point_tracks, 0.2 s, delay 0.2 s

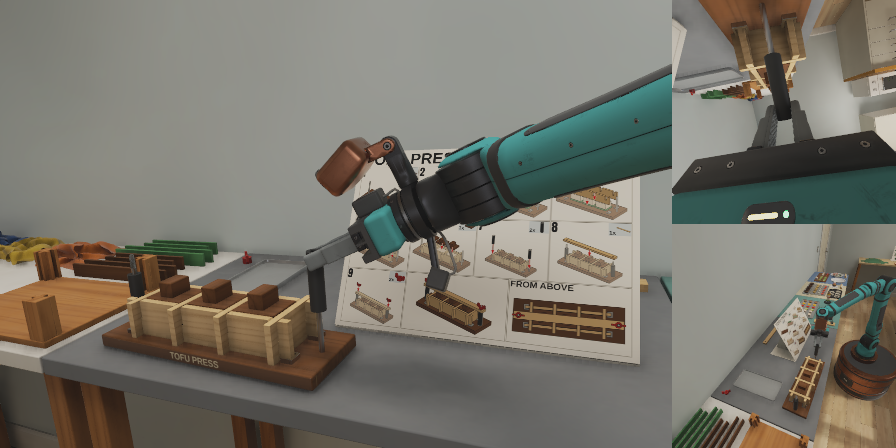R -22 43 643, -84 40 37, -30 23 -93, 20. Base. Camera 1185, -7 -97 -22
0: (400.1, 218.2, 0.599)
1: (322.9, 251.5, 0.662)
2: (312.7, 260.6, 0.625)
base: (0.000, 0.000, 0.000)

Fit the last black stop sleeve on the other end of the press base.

0: (402.3, 258.7, 0.609)
1: (324.9, 289.2, 0.668)
2: (317.5, 297.5, 0.639)
